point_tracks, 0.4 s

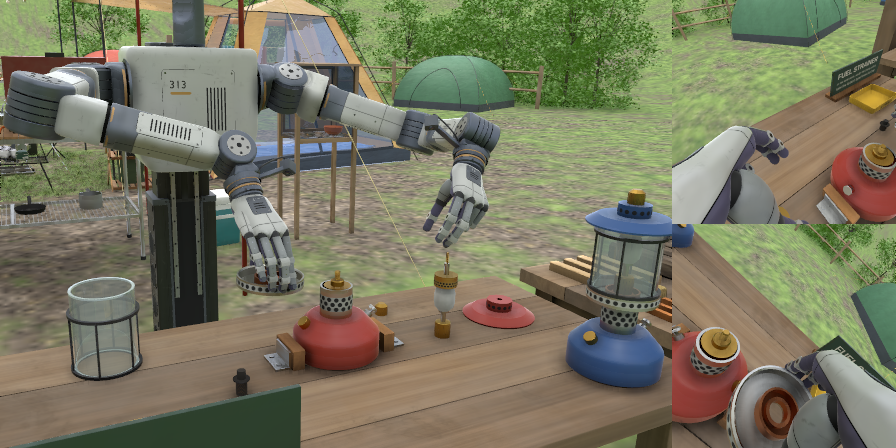R -112 87 1102, 0 97 23, 56 19 -81, 96, tips 15 -18 120, 22 108 123, 4 107 125, -13 102 121, -28 101 104. L 184 13 1174, -50 86 13, -19 -25 95, 73, tips 15 -3 125, 24 -91 125, 6 -91 126, -10 -40 66, -21 -39 59. Base. Camera 524, 2 -97 -26
0: (268.7, 205.1, 1.075)
1: (254.7, 265.2, 1.149)
2: (286.9, 282.4, 1.055)
3: (0.015, -0.018, 0.120)
4: (0.022, 0.108, 0.123)
5: (0.004, 0.107, 0.125)
6: (-0.013, 0.102, 0.121)
7: (-0.028, 0.101, 0.104)
10: (469.8, 173.2, 1.158)
11: (427.3, 223.6, 1.218)
12: (444.4, 237.1, 1.130)
13: (0.015, -0.003, 0.125)
14: (0.024, -0.091, 0.125)
15: (0.006, -0.091, 0.126)
16: (-0.010, -0.040, 0.066)
17: (-0.021, -0.039, 0.059)
base: (0.000, 0.000, 0.000)

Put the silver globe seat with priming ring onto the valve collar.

0: (325.5, 187.9, 1.087)
1: (304.3, 249.6, 1.155)
2: (349.5, 262.9, 1.073)
3: (0.015, -0.012, 0.121)
4: (0.021, 0.100, 0.126)
5: (0.004, 0.104, 0.125)
6: (-0.012, 0.100, 0.122)
10: (500.2, 225.5, 1.210)
11: (449.6, 266.4, 1.261)
12: (469.7, 282.7, 1.173)
